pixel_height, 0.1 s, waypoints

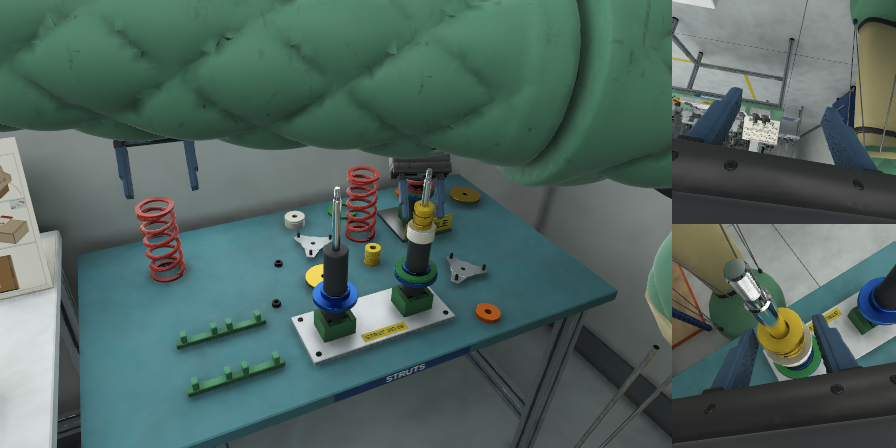R 173 499 793, 4 70 -71, -100 0 -6, 55. L -248 357 632, 22 70 -67, 95 0 31, 80. Camera 744, 1 55 83, 100 -2 0

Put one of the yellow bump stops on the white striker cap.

R422212245501500501507 L160185387499500500500
